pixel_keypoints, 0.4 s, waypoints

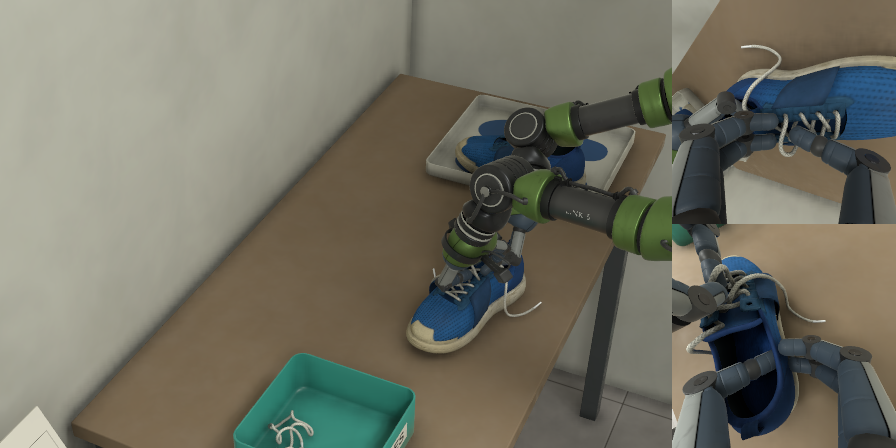R 237 65 1878, -57 81 17, -49 -50 71, 0, tips 0 -11 128, 12 4 128, -12 10 132. L 222 79 1803, 17 42 89, -80 59 -13, 11, tips 0 14 127, 12 -14 130, -12 -14 129. Base. Camera 1213, -1 -81 -59

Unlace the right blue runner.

R683475501642564502637556500t500515490i500491494m500484490 L630527501626582501644562501t500503502i500498501m500499501 B500500500
